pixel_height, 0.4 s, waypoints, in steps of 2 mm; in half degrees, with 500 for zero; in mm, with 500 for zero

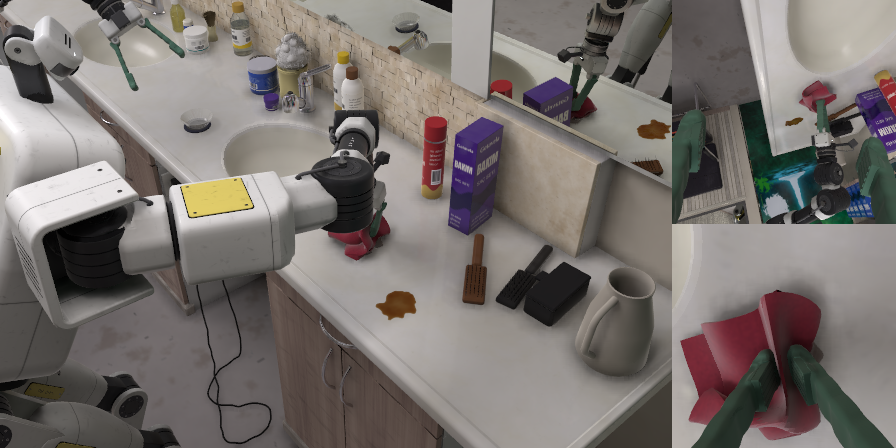R 39 1061 1287, 11 97 24, 90 0 -43, 8. L -461 780 1573, 57 71 -42, 80 -37 46, 124. Camera 1953, -2 63 78, 100 4 0

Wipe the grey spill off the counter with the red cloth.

R359224444500500500497
